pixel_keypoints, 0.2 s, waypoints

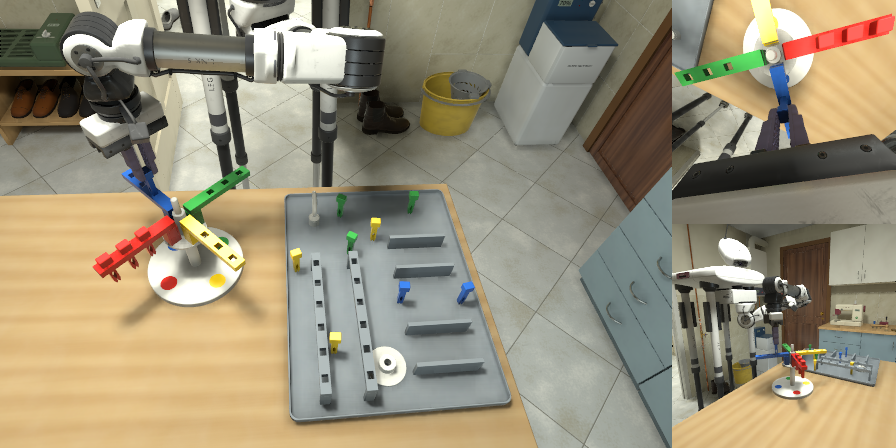R -329 -93 741, -4 64 77, -64 58 -51, 14. Base. Camera 761, 5 -63 -78

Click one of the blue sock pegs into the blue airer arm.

R291351530319429522309438532 B500500500
